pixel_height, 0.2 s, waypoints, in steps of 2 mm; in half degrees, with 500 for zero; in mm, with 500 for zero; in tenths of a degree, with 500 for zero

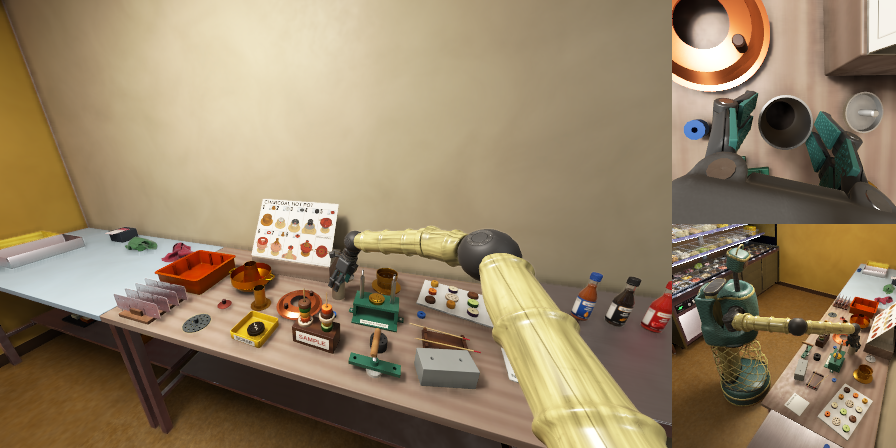R 14 574 871, -27 94 20, 57 -1 82, 75. Base. Camera 1453, 0 32 95, 100 0 0

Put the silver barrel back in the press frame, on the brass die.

R338282434500500500500 B500500500
